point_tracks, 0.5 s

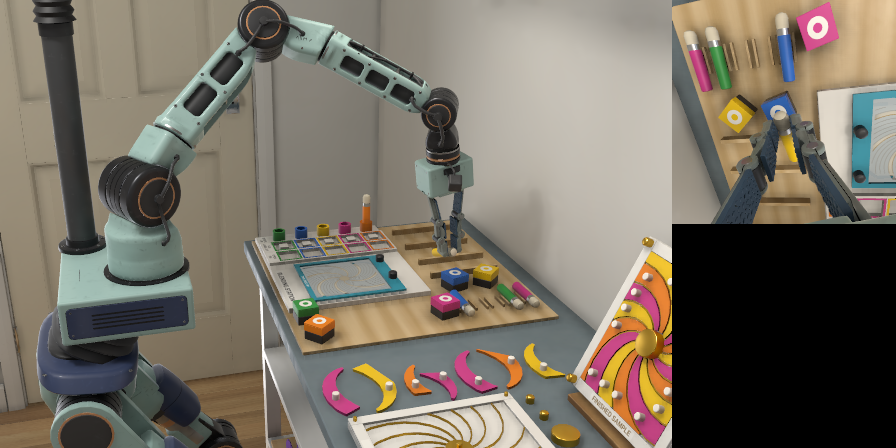R 224 38 1630, 12 89 45, -91 27 -30, 17. Base. Camera 747, 0 -93 -37
0: (444.4, 187.5, 1.576)
1: (456.2, 239.7, 1.636)
2: (439.8, 245.0, 1.624)
base: (0.000, 0.000, 0.000)

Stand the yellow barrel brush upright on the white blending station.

0: (375.6, 162.1, 1.710)
1: (400.4, 213.8, 1.728)
2: (387.6, 219.0, 1.713)
